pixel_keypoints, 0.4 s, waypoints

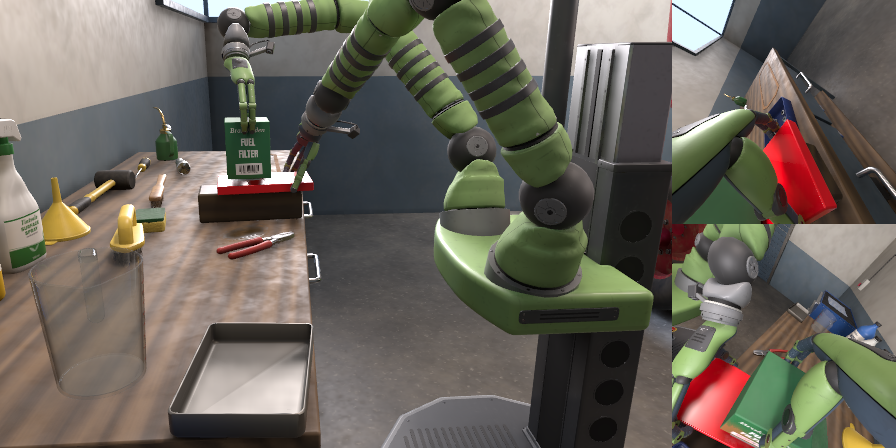R -207 -231 1294, 0 96 29, 20 28 -94, 95, tips 15 -11 145, 23 99 144, 6 99 143. L -107 -103 1341, -42 89 21, 18 30 -94, 118, tips 15 26 141, 23 -115 140, 6 -116 140. Camera 374, 0 -96 -29

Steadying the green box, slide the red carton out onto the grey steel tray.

R408271500410347494412354505t501526503i499481500m500490499 L495371457477453459470433457t501478506i499517503m500509501
